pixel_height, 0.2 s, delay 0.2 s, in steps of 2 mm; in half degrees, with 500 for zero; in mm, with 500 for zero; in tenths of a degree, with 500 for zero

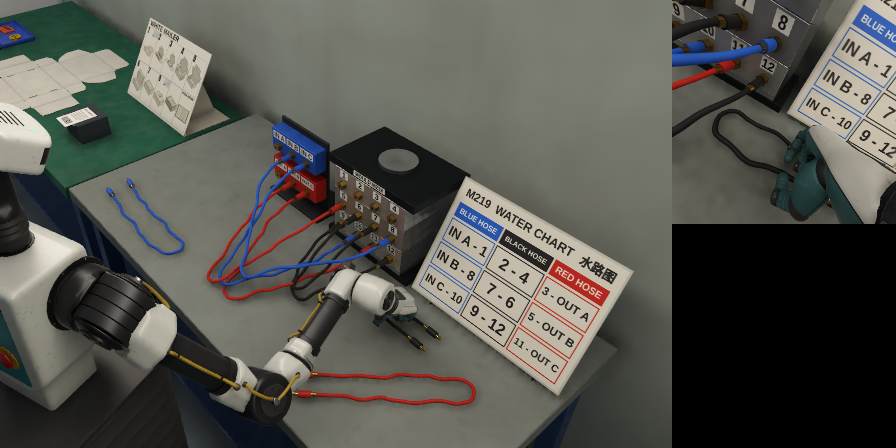R 134 1154 1049, -12 98 13, 75 0 66, 7, tips 18 32 104, 18 63 106, 6 43 73, -10 40 65, -22 39 59. Base. Camera 2010, 1 64 77, 100 -1 0

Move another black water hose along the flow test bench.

R386321422500500500503t500498502i500502502m500500502r500500501l501499500 B500500500
